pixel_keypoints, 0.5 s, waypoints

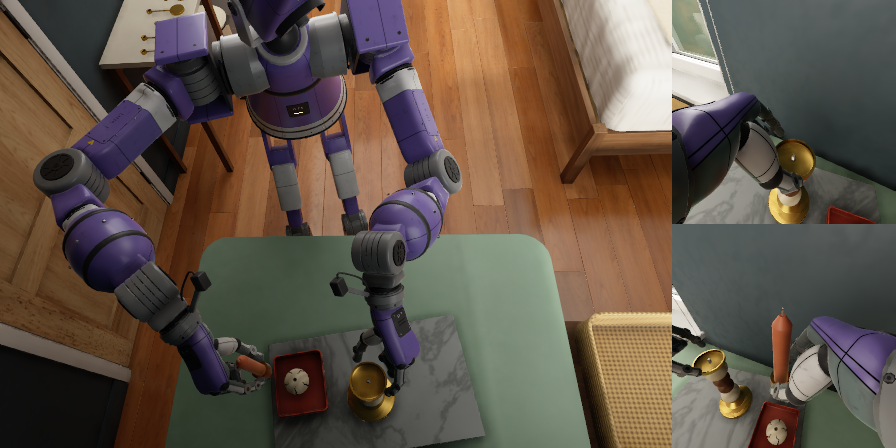R -132 244 739, 64 29 71, 12 88 -47, 12, tips 15 28 124, 16 65 125, 7 45 62, -11 43 56. L 65 257 761, -32 74 59, -67 -62 40, 41, tips 15 -9 125, 15 -85 125, 6 -45 62, -10 -42 56. Base. Camera 1828, -9 -47 -88

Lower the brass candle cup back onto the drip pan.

R435727471486713479490730486t503522493i503478492m500500500r500500500 L594633586547675568574716566t500506500i500495500m500501511r500502509 B500500500
